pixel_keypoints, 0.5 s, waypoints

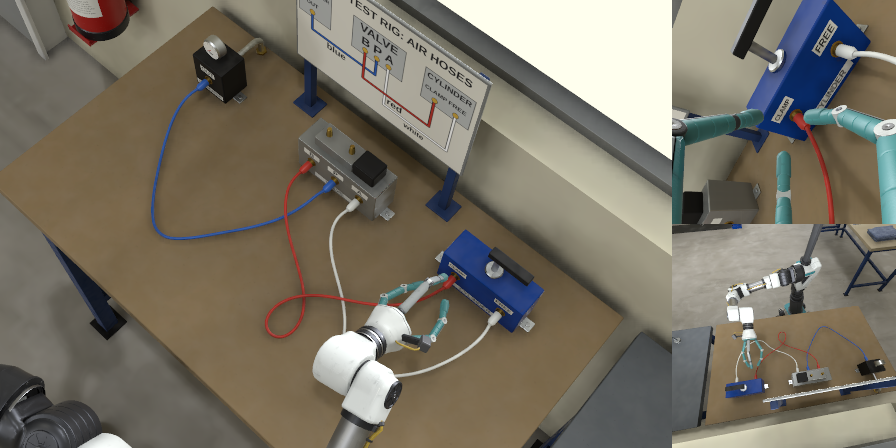R 185 121 1568, 60 -37 71, -33 70 64, 47, tips 0 -30 199, 26 15 199, -26 15 199. Base. Camera 1556, 3 -46 -89

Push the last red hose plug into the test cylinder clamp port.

R532665408575604424553656424t500492500i508504500m493505500
